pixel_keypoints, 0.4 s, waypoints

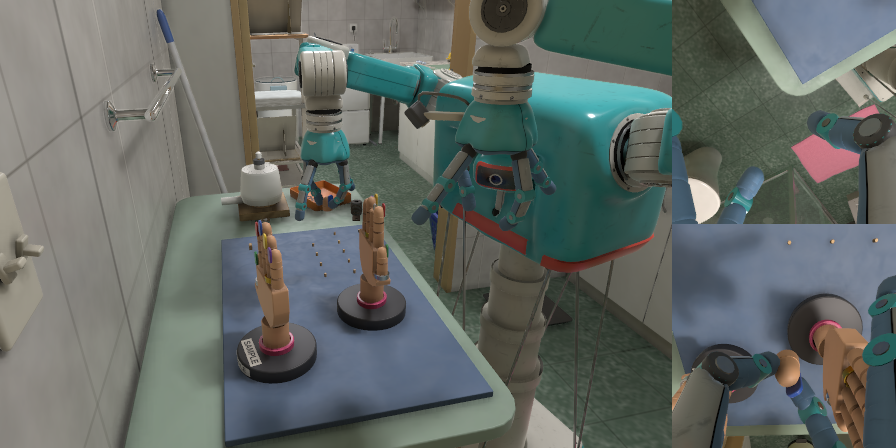R -16 -41 841, 2 91 42, 83 22 -51, 11, tips 0 -13 123, 80 0 120, 0 12 123, -77 0 121. L 175 -16 556, 2 91 41, -43 -36 83, 47, tips 0 30 123, 95 0 110, 0 -30 123, -95 0 110. Base. Camera 526, -1 -91 -41

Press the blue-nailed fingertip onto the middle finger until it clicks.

R508328450502437444514437460t500509496i504500497m500488494r500500500 L661322500629463503672494497t500500500i502500498m500500500r499500499 B500500500
